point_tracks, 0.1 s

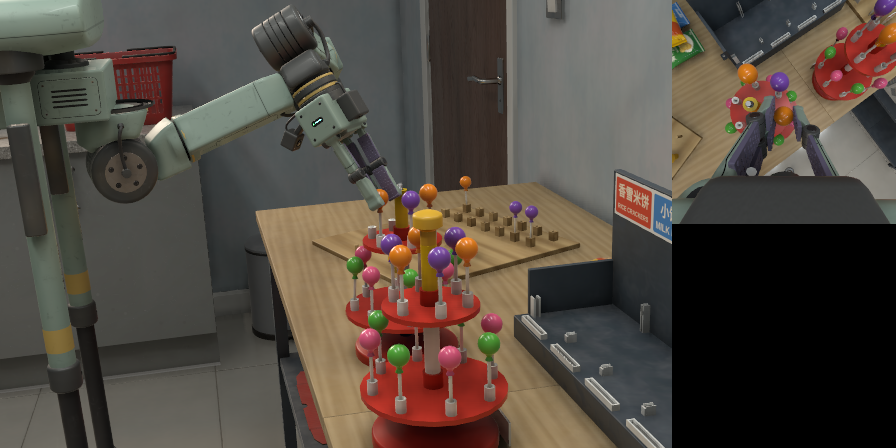R 55 -40 1195, 51 86 -1, -44 25 -86, 22. Base. Camera 544, -6 -96 -28
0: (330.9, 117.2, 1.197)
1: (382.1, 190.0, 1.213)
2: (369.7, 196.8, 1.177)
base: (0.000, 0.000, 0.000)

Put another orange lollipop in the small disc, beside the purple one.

0: (330.9, 117.1, 1.197)
1: (383.6, 189.1, 1.218)
2: (368.1, 197.6, 1.173)
